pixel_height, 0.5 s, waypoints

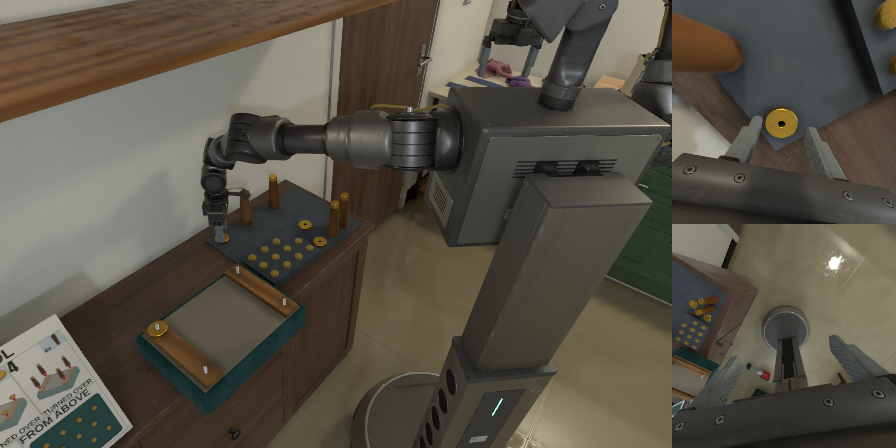R 450 390 1105, 0 100 0, 99 0 13, 110. L -303 928 1053, 1 100 -1, 8 -1 -100, 55. Base. Camera 970, 4 64 77, 100 -6 0

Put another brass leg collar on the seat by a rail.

R503071581 L221236022500500500500 B500500500
